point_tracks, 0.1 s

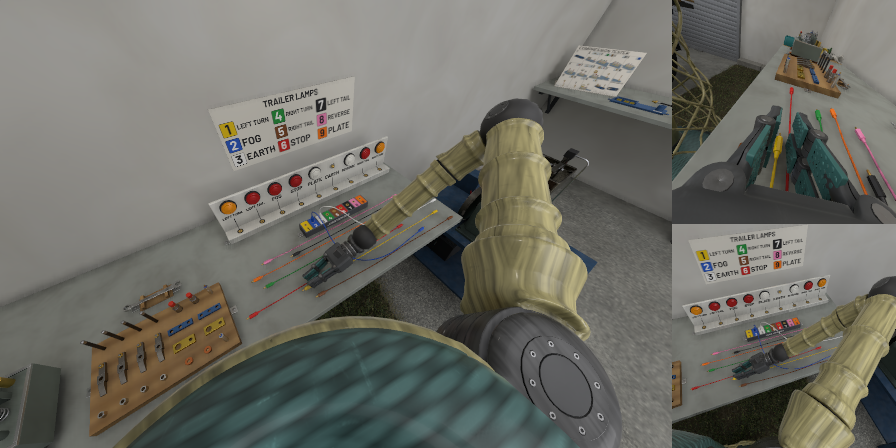R -82 186 759, -79 61 -9, -55 -63 55, 18. Base. Head -26 49. Camera 747, 0 -66 -76
0: (338.7, 255.8, 0.769)
1: (313.7, 282.2, 0.748)
2: (308.2, 273.8, 0.769)
base: (0.000, 0.000, 0.000)
head: (-0.455, 0.855)

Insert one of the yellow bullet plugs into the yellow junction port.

0: (338.3, 258.5, 0.781)
1: (313.4, 284.3, 0.760)
2: (308.3, 276.4, 0.780)
head: (-0.452, 0.855)
